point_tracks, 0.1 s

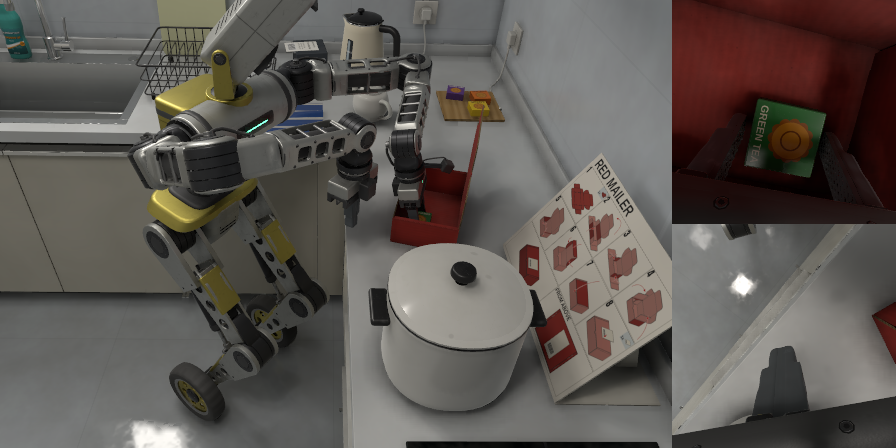R 32 -8 1189, -2 77 64, 58 -51 63, 0. L 199 -13 1377, 23 79 57, -26 62 -74, 66. Base. Camera 896, 2 -77 -64
0: (352.7, 171.4, 1.112)
1: (347.4, 221.5, 1.182)
2: (352.9, 216.6, 1.195)
10: (410.2, 175.9, 1.308)
11: (415.0, 228.6, 1.345)
12: (420.3, 206.7, 1.409)
base: (0.000, 0.000, 0.000)

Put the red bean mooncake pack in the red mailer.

0: (352.6, 171.3, 1.112)
1: (347.4, 221.4, 1.182)
2: (352.9, 216.5, 1.195)
10: (412.4, 162.2, 1.293)
11: (417.2, 215.9, 1.330)
12: (422.5, 194.5, 1.394)
